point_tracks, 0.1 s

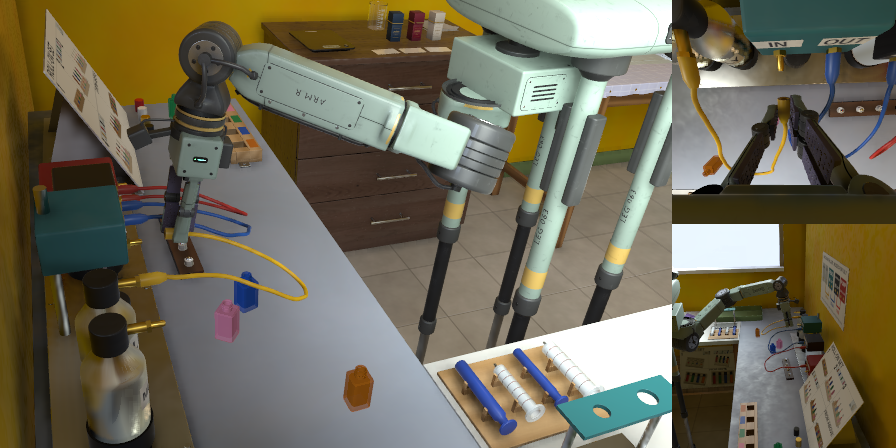R -216 3 892, -26 87 43, -34 -50 80, 14. Base. Camera 674, 9 -85 -53
0: (193.6, 145.7, 0.841)
1: (180.9, 231.4, 0.878)
2: (177.1, 219.0, 0.906)
base: (0.000, 0.000, 0.000)

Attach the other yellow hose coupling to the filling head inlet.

0: (176.2, 149.6, 0.831)
1: (168.9, 233.0, 0.879)
2: (166.3, 225.3, 0.895)
